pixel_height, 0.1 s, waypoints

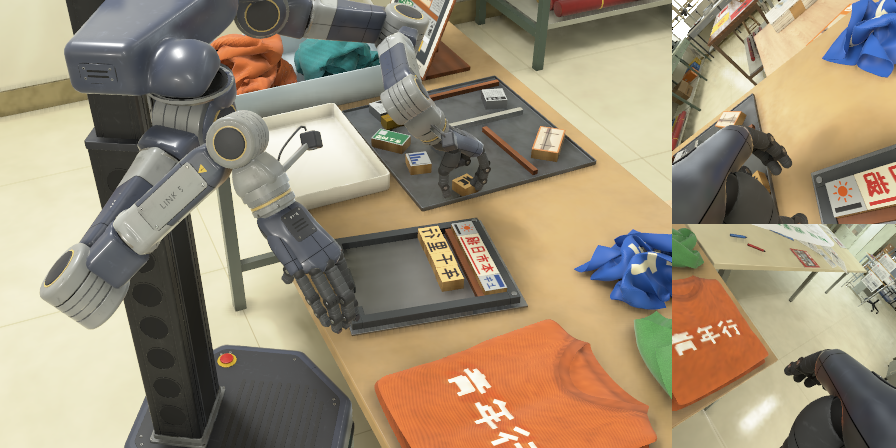R -54 797 911, 0 100 0, 72 0 -69, 96, tips 15 -12 123, 21 106 124, 4 106 125, -13 107 122, -28 104 102. L 200 965 1400, 0 100 0, -91 0 -43, 49, tips 15 -15 124, 23 -78 125, 6 -79 125, -10 -40 66, -21 -40 59. Base. Camera 1063, -2 60 80, 100 4 0

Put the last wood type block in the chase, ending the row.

R318294266500499500500r500500500 L464161098501494500500t500500500i500500500m500499500r500500500l500500500 B500500500
